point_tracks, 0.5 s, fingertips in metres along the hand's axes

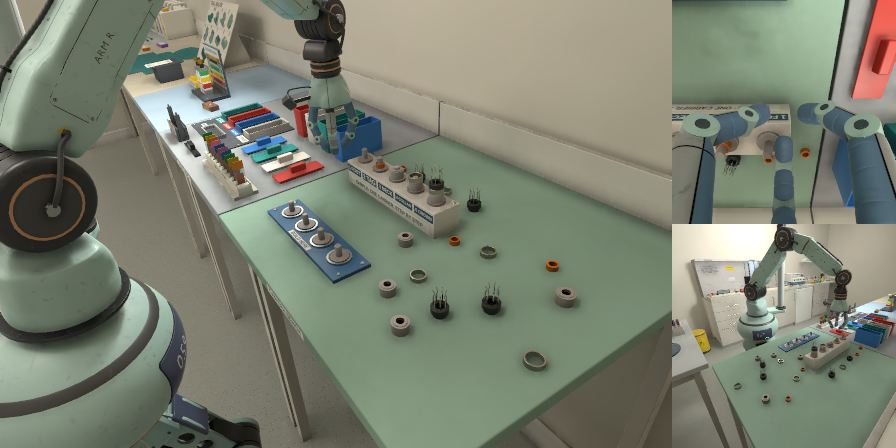R -3 -173 986, 11 83 54, 0 -55 84, 30, tips 0 -23 146, 20 11 146, -20 11 146. Base. Camera 497, -11 -83 -54
0: (327.3, 87.8, 0.921)
1: (333.7, 147.7, 0.966)
2: (333.9, 138.5, 1.007)
3 thumb: (0.000, -0.023, 0.146)
4 index: (0.020, 0.011, 0.146)
5 middle: (-0.020, 0.011, 0.146)
base: (0.000, 0.000, 0.000)

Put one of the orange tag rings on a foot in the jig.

0: (362.1, 82.7, 0.996)
1: (366.9, 138.4, 1.041)
2: (365.7, 130.1, 1.082)
5 middle: (-0.021, 0.012, 0.146)
